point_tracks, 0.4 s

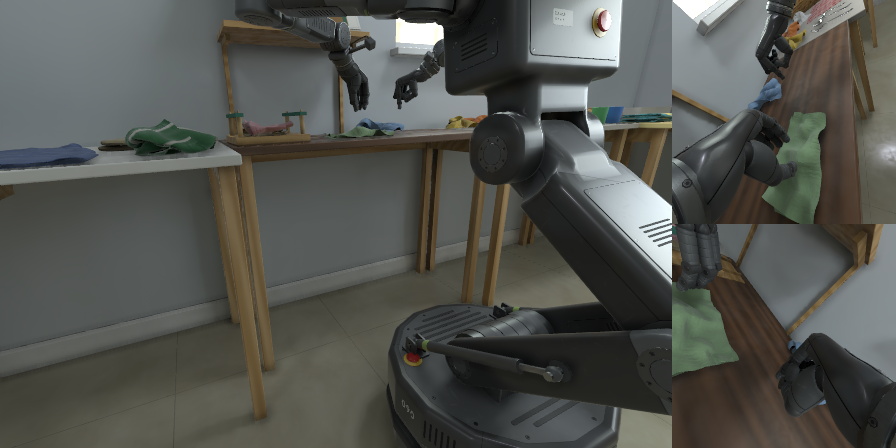R 244 -446 1196, -17 88 43, -82 -37 43, 0, tips 21 44 80, 17 47 124, 6 44 74, -10 40 66, -22 39 60. L 78 -388 1043, 8 91 42, -51 40 -76, 31, tips 15 -24 124, 21 -70 125, 4 -70 125, -13 -71 121, -28 -72 109. Base. Camera 848, -3 -95 -32
0: (408.2, 70.3, 1.144)
1: (401.9, 105.6, 1.192)
2: (397.1, 104.5, 1.200)
3: (0.021, 0.044, 0.080)
4: (0.017, 0.047, 0.124)
5: (0.006, 0.044, 0.074)
6: (-0.010, 0.040, 0.066)
7: (-0.022, 0.039, 0.060)
10: (356.8, 64.7, 0.993)
11: (355.0, 106.2, 1.023)
12: (362.1, 104.4, 1.062)
13: (0.015, -0.024, 0.124)
14: (0.021, -0.070, 0.125)
15: (0.004, -0.070, 0.125)
16: (-0.013, -0.071, 0.121)
17: (-0.028, -0.072, 0.109)
base: (0.000, 0.000, 0.000)

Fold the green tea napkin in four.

0: (410.8, 67.0, 1.147)
1: (405.5, 102.4, 1.194)
2: (400.7, 101.5, 1.203)
4: (0.017, 0.049, 0.125)
7: (-0.022, 0.038, 0.060)
10: (351.4, 62.9, 0.999)
11: (348.8, 104.0, 1.025)
12: (358.0, 102.9, 1.061)
13: (0.015, -0.023, 0.124)
17: (-0.028, -0.073, 0.109)
